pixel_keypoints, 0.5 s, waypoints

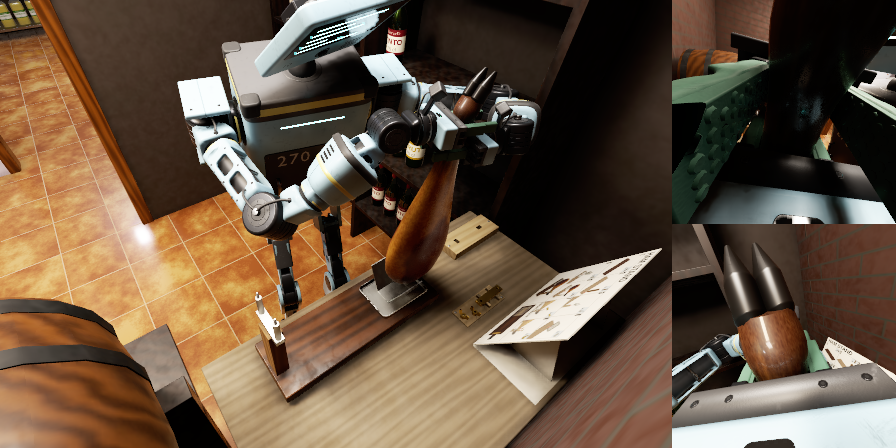R 304 -213 761, 97 -15 21, 26 67 -70, 42. L 203 -157 777, -95 20 -23, -31 -66 68, 41. Base. Camera 942, 1 -71 -70

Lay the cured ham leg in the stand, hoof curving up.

R597364517641345515655363526 L638385506584389507594409516 B500500500
